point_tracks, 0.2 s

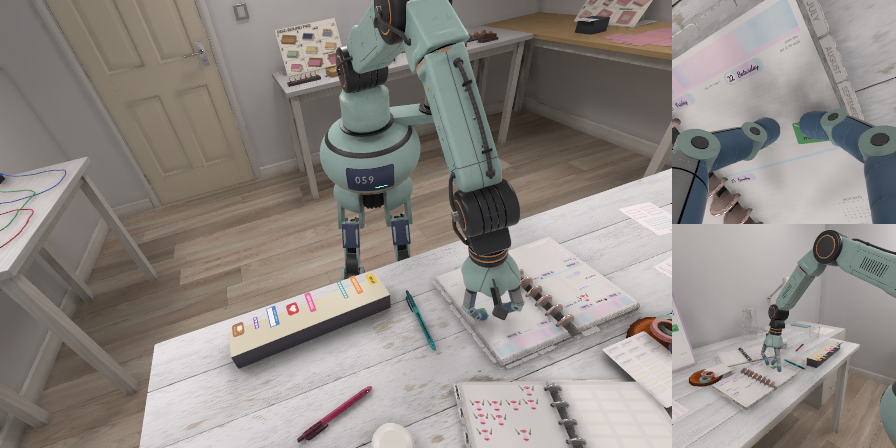R 303 164 636, 32 75 58, -73 -20 66, 80, tips 0 -12 146, 18 11 147, -96 55 128. Base. Camera 1353, -14 -77 -62
0: (488.1, 265.9, 0.566)
1: (519.4, 317.3, 0.603)
2: (465.5, 298.4, 0.669)
3: (0.000, -0.012, 0.146)
4: (0.018, 0.011, 0.147)
5: (-0.096, 0.055, 0.128)
base: (0.000, 0.000, 0.000)

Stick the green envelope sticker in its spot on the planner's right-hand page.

0: (491.1, 265.9, 0.565)
1: (522.4, 320.8, 0.596)
2: (470.3, 297.6, 0.669)
3: (0.000, -0.012, 0.147)
4: (0.019, 0.010, 0.147)
5: (-0.098, 0.057, 0.126)
